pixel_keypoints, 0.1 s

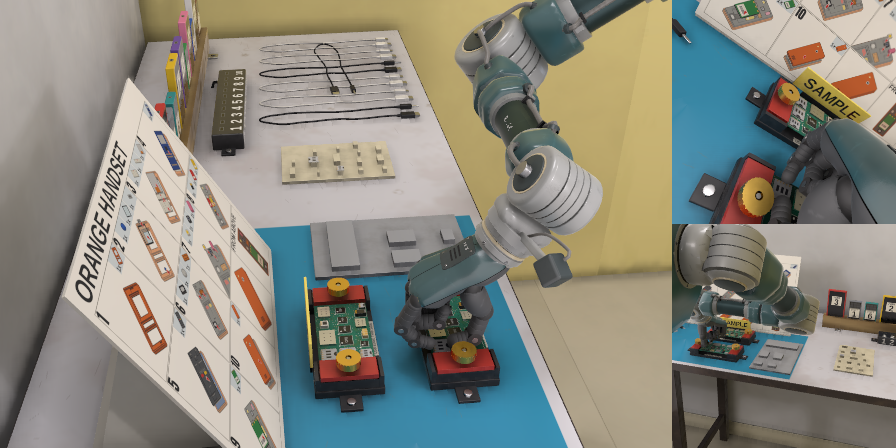R 116 139 885, 1 84 54, -100 0 2, 5, tips 17 32 106, 18 60 108, 6 44 71, -10 41 63, -21 39 57. Base. Camera 616, -2 -84 -54

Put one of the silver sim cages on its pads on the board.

R609553500615683500589683500t500498500i500501499m500500500r500500500l500500500 B500500500
